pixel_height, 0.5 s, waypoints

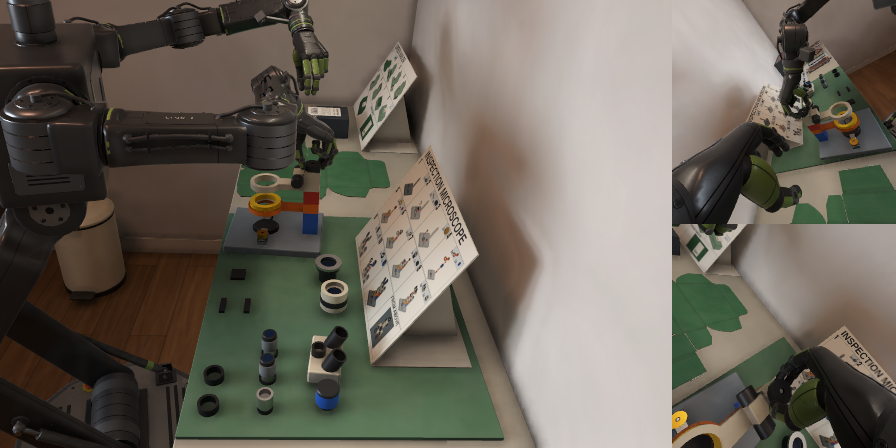R -20 563 1132, 0 100 0, 92 0 39, 28, tips 16 25 124, 24 68 125, 6 69 125, -10 42 56, -22 42 51. L -49 465 1367, 7 98 -17, -37 18 91, 51, tips 15 -14 124, 24 -80 125, 6 -80 125, -10 -41 66, -21 -39 59. Base. Camera 778, 3 54 84, 100 -6 0

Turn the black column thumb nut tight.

R312163215499575500501t500498500i500502500m500502500r500500500l500500500 L305087313500500500501t500500500i500500500m500500500r500500500l501500500 B500500500
